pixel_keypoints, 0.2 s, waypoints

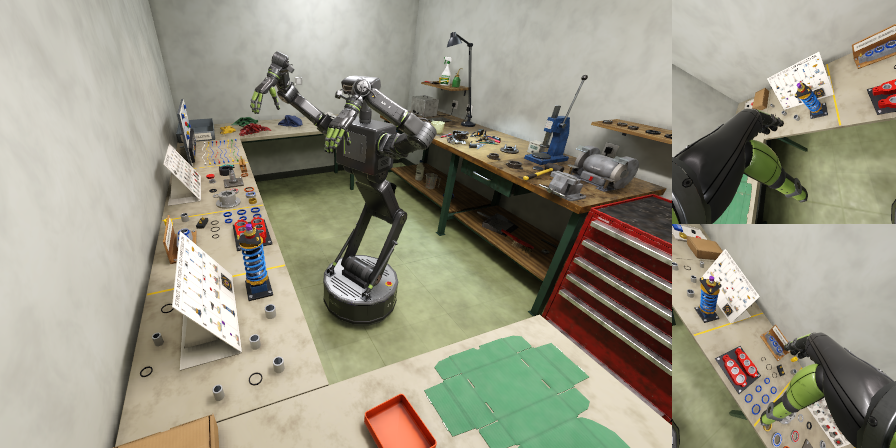R -319 -536 1512, 0 86 51, -72 36 -60, 96, tips 15 -12 123, 21 106 124, 4 106 125, -13 107 122, -28 104 102. L 9 -305 1264, 0 86 52, 72 -36 60, 96, tips 15 12 123, 21 -106 124, 4 -106 125, -13 -107 122, -28 -104 102. Base. Camera 929, 0 -86 -51

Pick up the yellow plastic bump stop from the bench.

R428286499441325499421330499 L501335499511377500490387499 B548479504
